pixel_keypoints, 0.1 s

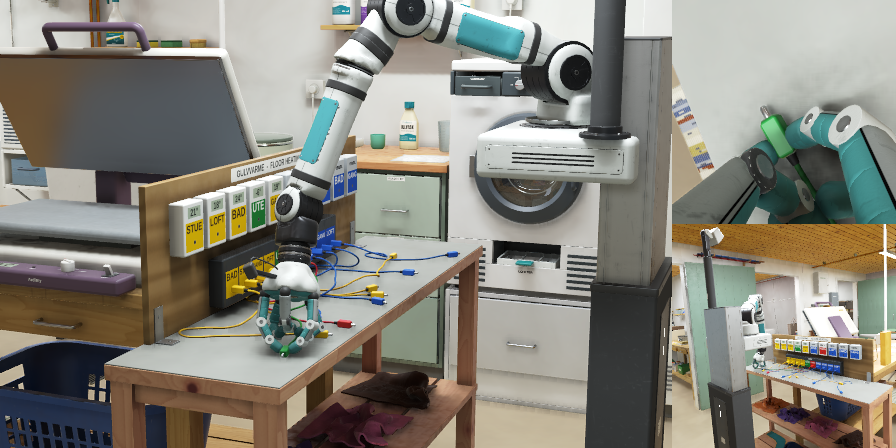R -88 216 1880, -8 97 -25, 17 26 95, 39, tips 0 28 100, 12 -1 143, 16 22 108, -16 22 108, -12 -1 143. Base. Camera 562, 0 -98 -18

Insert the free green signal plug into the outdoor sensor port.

R456582500446678501453685499t500500500i483499489m500500500r500500499l517500489 B500500500
